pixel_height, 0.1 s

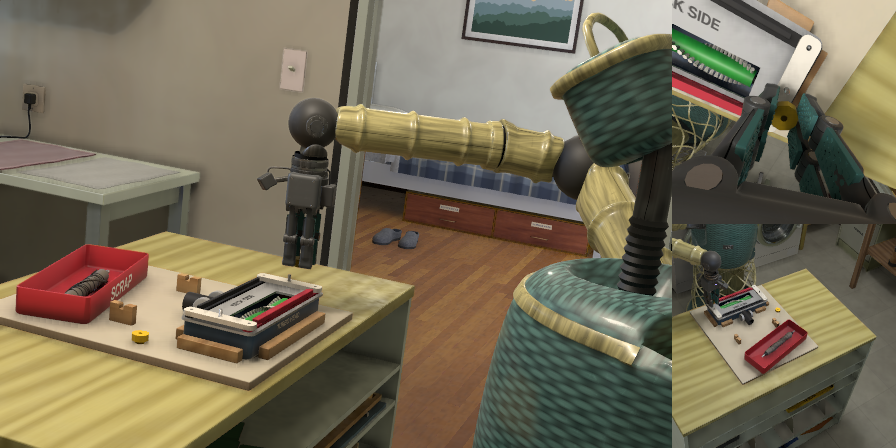R -10 454 1763, 1 100 -1, 20 1 98, 21. Camera 575, 3 22 98, 99 -11 0

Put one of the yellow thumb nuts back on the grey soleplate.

R297254120500500500479
